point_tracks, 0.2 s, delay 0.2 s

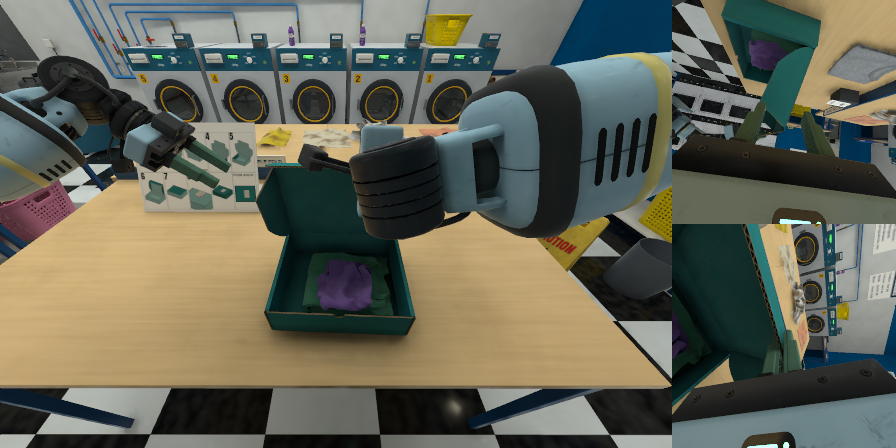R 57 -99 388, 2 -33 94, 2 -94 -33, 2. L -228 -99 431, 76 49 43, 0 -66 75, 50. Base. Head 0 42. Camera 514, 0 -74 -67
0: (378.9, 174.1, 0.275)
1: (367.3, 172.3, 0.392)
2: (368.2, 159.1, 0.385)
10: (146.5, 130.4, 0.380)
11: (223.3, 163.3, 0.458)
12: (208.7, 181.4, 0.405)
base: (0.000, 0.000, 0.000)
head: (-0.001, 0.734)

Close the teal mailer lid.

0: (376.6, 203.7, 0.289)
1: (367.2, 174.9, 0.394)
2: (368.3, 163.8, 0.382)
10: (146.4, 130.4, 0.379)
11: (223.3, 163.2, 0.457)
12: (208.7, 181.4, 0.405)
